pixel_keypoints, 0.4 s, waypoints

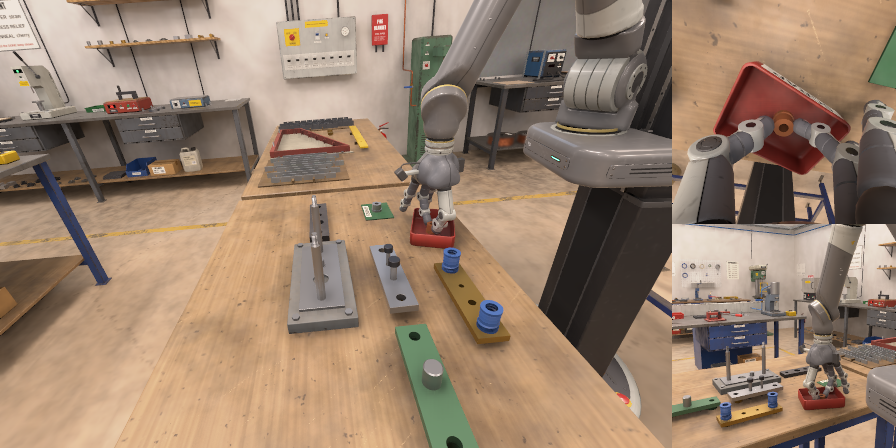R 238 -7 763, 7 87 48, -23 -46 86, 22, tips 0 -24 175, 30 103 173, 0 21 177, -30 95 176. Camera 1261, -7 -87 -48

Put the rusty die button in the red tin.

R599426500600502493589487507t500493500i500510493m500507500r500514493
